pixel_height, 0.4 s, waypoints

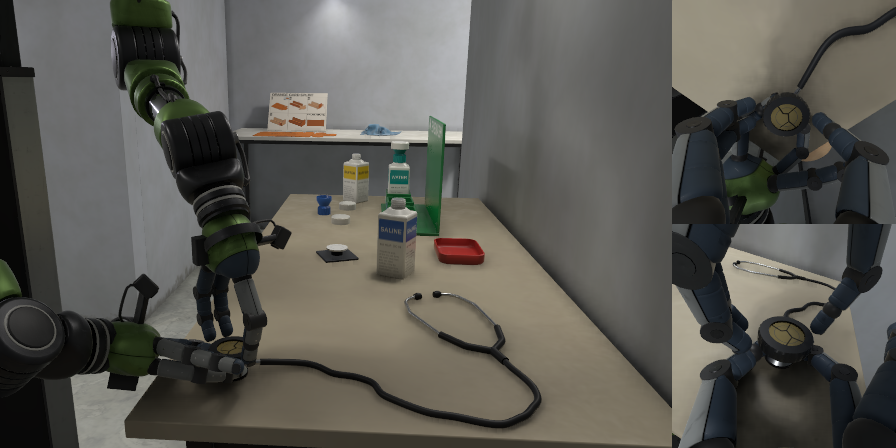R -122 324 593, 94 25 24, 31 -28 -91, 60, tips 0 -19 145, 12 103 128, -12 13 143. L -121 299 597, 0 100 0, 60 0 -80, 62, tips 0 41 145, 12 -39 147, -12 -39 147. Base. Camera 344, 0 25 97, 100 -1 0

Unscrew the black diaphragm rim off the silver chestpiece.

R231359020500500500485t500520492i500500500m500478489 L230341041500500500490t500494500i500507500m500507500 B500500500
